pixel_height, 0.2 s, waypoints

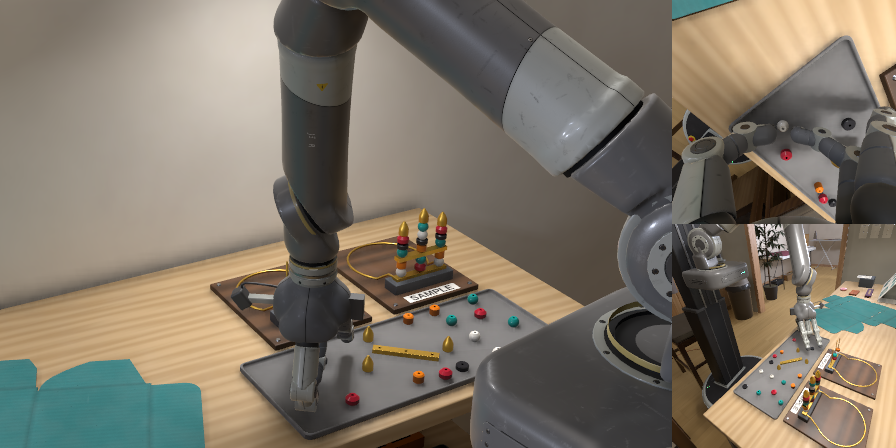R -9 757 1111, 1 100 5, 14 -5 99, 16, tips 0 -21 158, 30 117 163, 0 18 160, -30 122 160. Camera 782, 1 42 91, 100 -3 0

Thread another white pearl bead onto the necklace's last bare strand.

R311394017500500500499t500500500i500504496m500500500r500504496
